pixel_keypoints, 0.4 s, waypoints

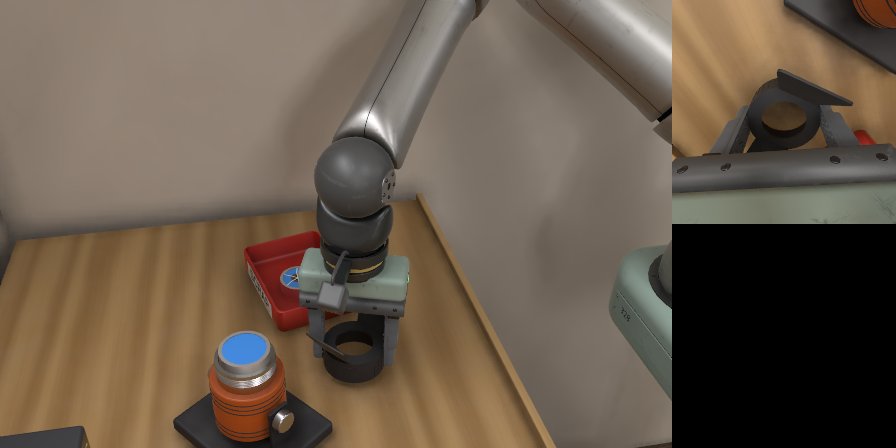R 20 141 794, 1 83 56, -99 -8 15, 68. Camera 591, -1 -83 -56

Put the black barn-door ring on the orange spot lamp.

R494468409530601439460625394
